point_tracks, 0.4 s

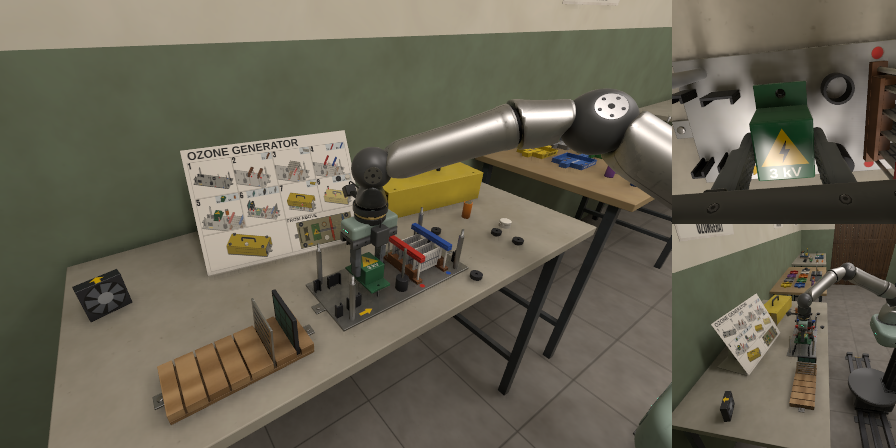R 68 90 733, 1 86 51, 85 -27 45, 49. Base. Camera 511, -1 -86 -51
0: (368.9, 216.3, 0.672)
1: (353.4, 269.9, 0.717)
2: (379.2, 259.4, 0.748)
base: (0.000, 0.000, 0.000)

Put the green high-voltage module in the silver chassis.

0: (369.1, 217.4, 0.672)
1: (355.5, 270.1, 0.720)
2: (377.6, 261.1, 0.747)
